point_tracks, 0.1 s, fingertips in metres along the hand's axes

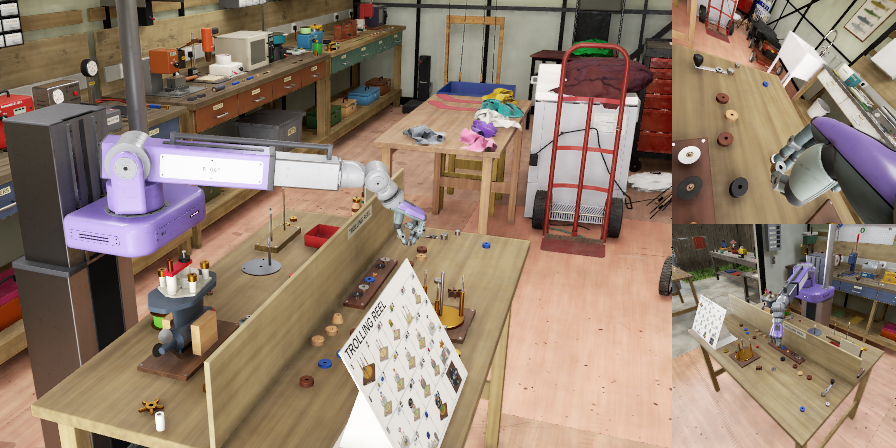R 205 43 2039, -1 93 36, 94 -12 31, 8, tips 15 35 121, 23 59 122, 6 58 122, -8 29 64, -17 31 56. Base. Camera 907, 0 -93 -36
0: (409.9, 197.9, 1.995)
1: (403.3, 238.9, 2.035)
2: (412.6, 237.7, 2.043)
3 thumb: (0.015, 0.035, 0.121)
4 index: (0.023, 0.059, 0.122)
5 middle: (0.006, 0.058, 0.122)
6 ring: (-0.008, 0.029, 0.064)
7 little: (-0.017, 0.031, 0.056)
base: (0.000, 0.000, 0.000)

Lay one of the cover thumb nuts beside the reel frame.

0: (417.8, 217.3, 1.982)
1: (412.7, 258.1, 2.023)
2: (419.2, 257.1, 2.029)
3 thumb: (0.018, 0.054, 0.114)
4 index: (0.022, 0.047, 0.118)
5 middle: (0.006, 0.051, 0.119)
6 ring: (-0.008, 0.029, 0.063)
7 little: (-0.017, 0.031, 0.057)
